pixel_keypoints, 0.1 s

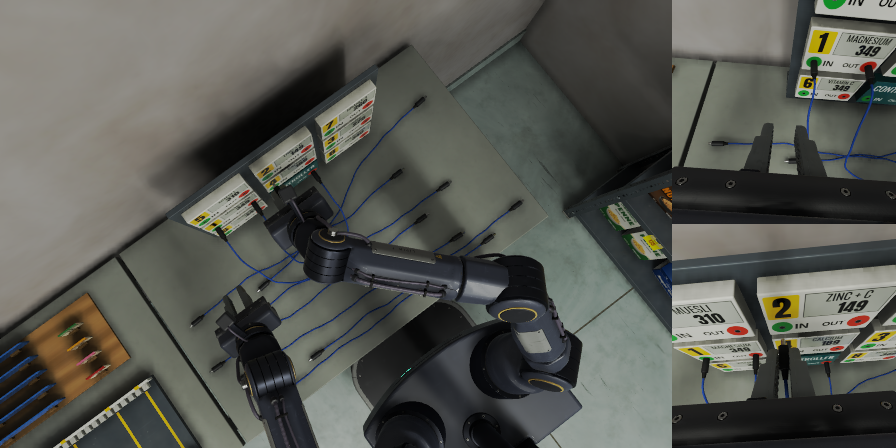R -104 -56 992, -41 -48 78, 80 -59 6, 11. L -202 146 1041, -41 -47 78, 81 -59 7, 22. Base. Camera 1260, -2 -12 -99

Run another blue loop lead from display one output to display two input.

R467500500440459500449450500 L416665500 B500500500
